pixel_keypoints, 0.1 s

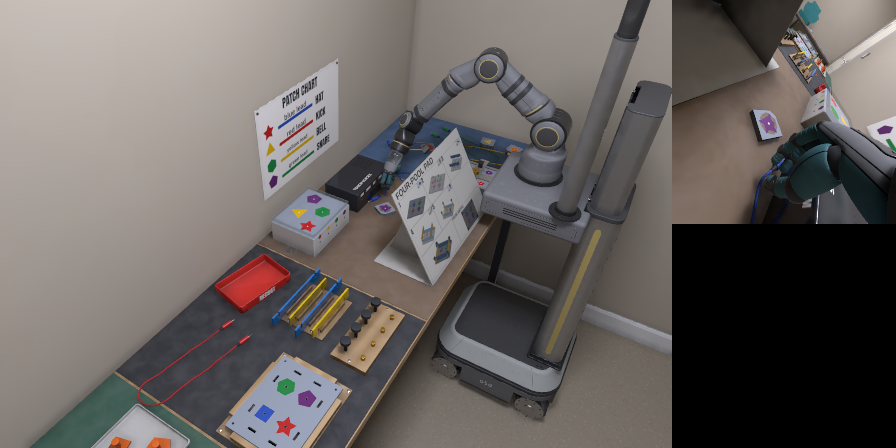R 179 -135 1787, -11 73 67, -57 51 -65, 13, tips 13 27 104, 20 53 105, 5 53 105. Base. Camera 1093, -1 -77 -64

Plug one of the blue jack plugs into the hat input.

R554408515553446516545455514t500499500i500500501m500499500 B500500500
